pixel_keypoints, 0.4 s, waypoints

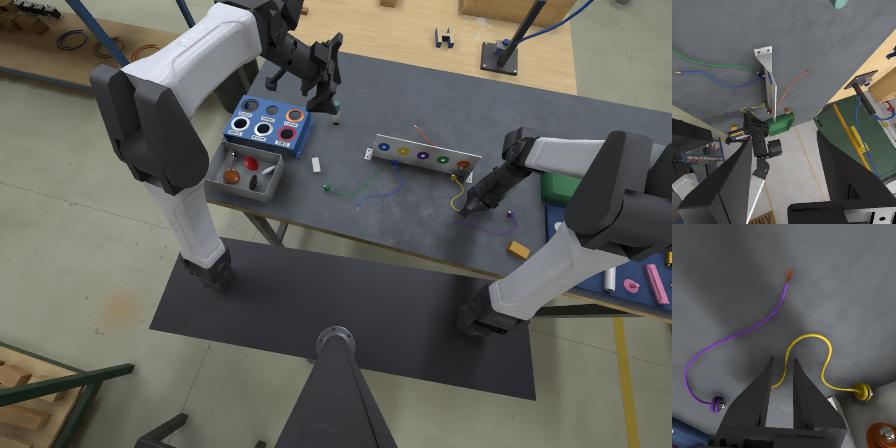R 399 -51 736, 13 27 95, -56 -77 30, 23. L -4 -304 592, 79 15 59, 12 -99 9, 75. Camera 680, 0 -36 -93

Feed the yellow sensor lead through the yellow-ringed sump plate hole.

R652449500636477504630469495 L452271500500281500495337500
